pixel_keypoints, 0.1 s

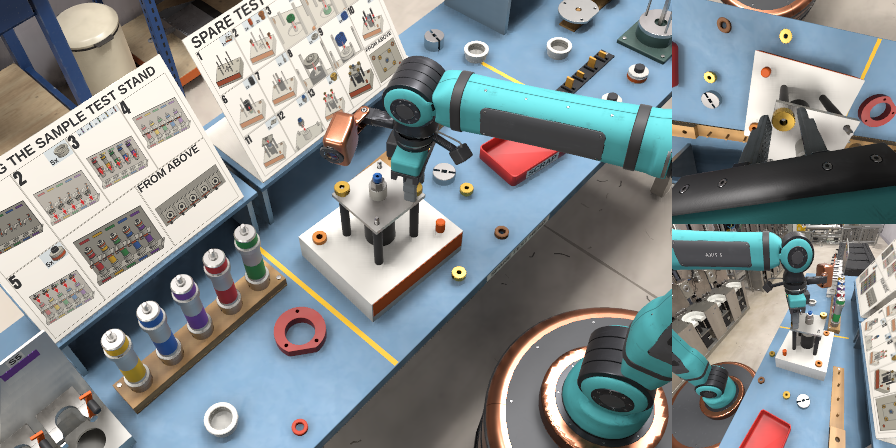R 136 -66 1294, 7 59 81, -37 77 -53, 33. Camera 1216, -7 -59 -80

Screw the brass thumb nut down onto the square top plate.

R578371501572425501582459499
